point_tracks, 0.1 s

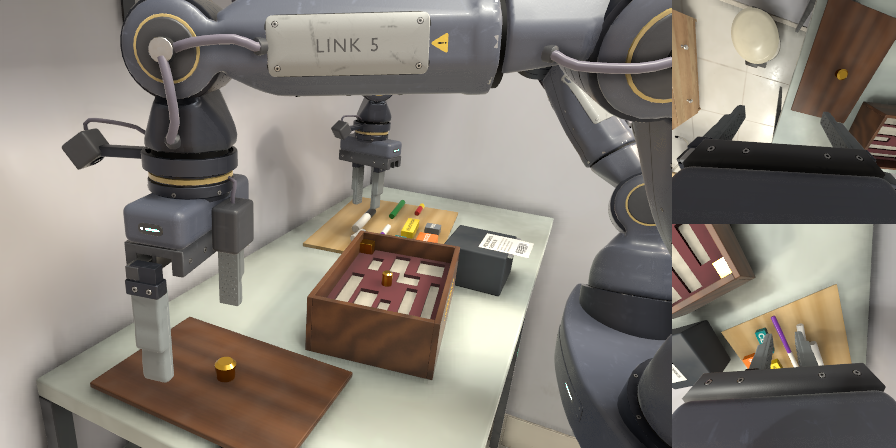R 59 -47 997, -5 94 34, -80 -24 55, 31. L -117 85 437, -5 93 35, 26 -33 91, 110. Base. Camera 416, 5 -93 -35
0: (370.0, 137.5, 0.957)
1: (376.3, 201.7, 0.983)
2: (354.6, 196.0, 1.012)
10: (191.3, 187.6, 0.395)
11: (231.9, 288.5, 0.496)
12: (153.4, 366.5, 0.378)
base: (0.000, 0.000, 0.000)

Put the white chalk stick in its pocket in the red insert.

0: (366.2, 146.4, 1.000)
1: (372.6, 207.3, 1.029)
2: (350.7, 202.1, 1.053)
10: (191.3, 187.7, 0.395)
11: (231.8, 288.6, 0.496)
12: (153.2, 366.5, 0.378)
